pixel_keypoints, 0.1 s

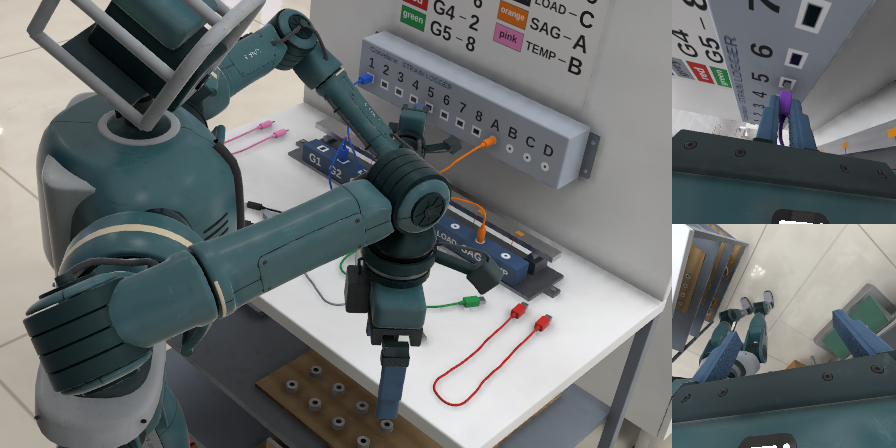R 46 142 1005, -8 82 56, 5 57 -82, 110. L 159 -214 1936, 20 -54 82, -8 82 57, 13. Base. Camera 1090, 8 -82 -56

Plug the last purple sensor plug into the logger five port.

R558565500 L573377502581340500582327504 B500500500
